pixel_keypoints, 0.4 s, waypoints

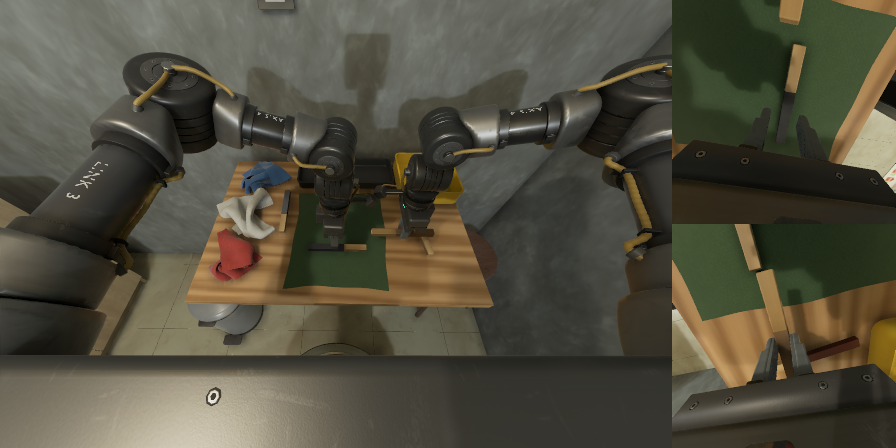R 185 17 628, 0 58 82, 1 -82 58, 19. L -2 32 630, 0 57 82, -7 82 -57, 37. Base. Head 0 55. Camera 601, 0 -57 -82

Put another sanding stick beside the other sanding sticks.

R577465501565512510564503492 L479452519478507519487485513 B500500500
